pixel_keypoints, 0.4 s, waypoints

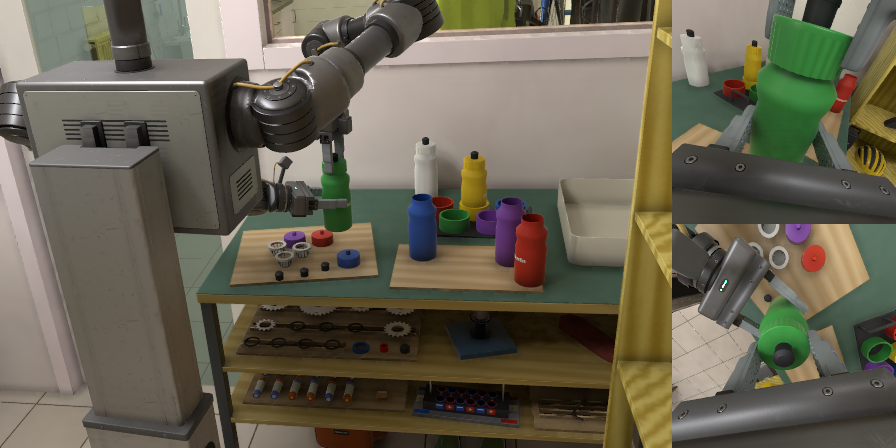R -4 -144 1656, 6 91 41, 37 -41 83, 57. L 4 -64 1694, 96 -1 29, 27 39 -88, 67. Base. Camera 830, -7 -91 -41

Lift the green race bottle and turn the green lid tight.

R493336499483412515510405484 L453459500505468502496451499 B500500500
